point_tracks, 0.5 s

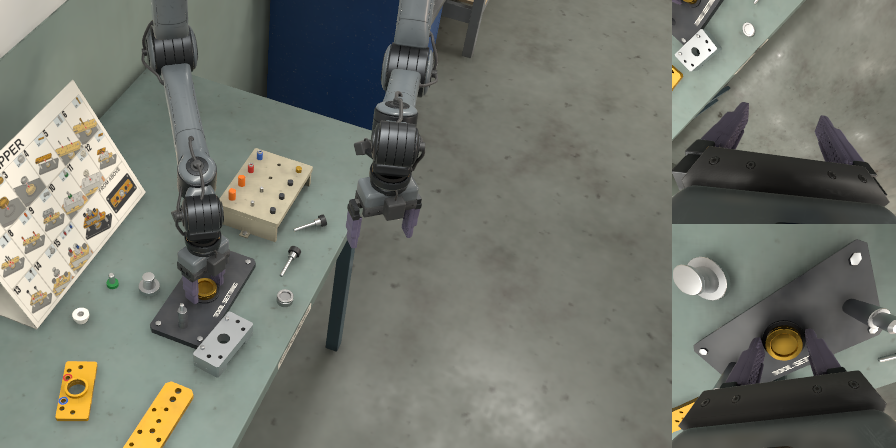R -264 126 1845, -8 69 71, 66 -50 56, 58. L 78 16 1625, -8 69 72, 95 -17 28, 94. Base. Camera 1461, 8 -69 -72
0: (202.3, 245.2, 1.759)
1: (189.0, 296.3, 1.823)
2: (217.7, 275.2, 1.867)
10: (387.6, 182.8, 1.539)
11: (408.8, 226.5, 1.640)
12: (348.8, 237.6, 1.609)
base: (0.000, 0.000, 0.000)

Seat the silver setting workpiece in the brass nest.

0: (225.4, 233.5, 1.734)
1: (214.0, 285.6, 1.799)
2: (237.1, 264.9, 1.841)
